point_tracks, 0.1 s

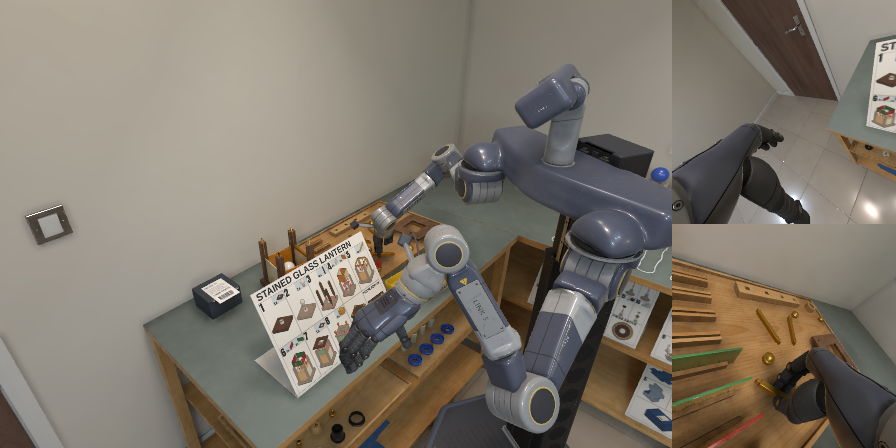R 164 107 1665, 4 87 50, 8 -50 86, 4, tips 15 36 124, 24 55 126, 7 55 125, -10 40 59, -21 39 53. L 74 231 802, 5 87 49, 96 -17 20, 96, tips 15 12 123, 21 -106 124, 4 -106 125, -13 -107 122, -28 -104 102. Base. Camera 963, -4 -87 -49
0: (378.2, 223.7, 1.605)
1: (378.0, 252.8, 1.654)
2: (377.9, 249.3, 1.675)
3: (0.015, 0.036, 0.124)
4: (0.024, 0.055, 0.126)
5: (0.007, 0.055, 0.125)
6: (-0.010, 0.040, 0.059)
7: (-0.021, 0.039, 0.053)
10: (375.5, 297.7, 0.742)
11: (405.1, 341.9, 0.814)
12: (345.2, 356.2, 0.790)
13: (0.015, 0.012, 0.123)
14: (0.021, -0.106, 0.124)
15: (0.004, -0.106, 0.125)
16: (-0.013, -0.107, 0.122)
17: (-0.028, -0.104, 0.102)
base: (0.000, 0.000, 0.000)

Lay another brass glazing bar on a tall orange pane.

0: (378.1, 215.1, 1.587)
1: (377.9, 244.4, 1.638)
2: (377.9, 241.6, 1.655)
3: (0.017, 0.051, 0.120)
4: (0.022, 0.047, 0.123)
5: (0.006, 0.048, 0.122)
6: (-0.010, 0.041, 0.057)
7: (-0.021, 0.040, 0.052)
10: (375.7, 297.7, 0.742)
11: (405.3, 341.9, 0.813)
12: (345.4, 356.3, 0.790)
base: (0.000, 0.000, -0.001)
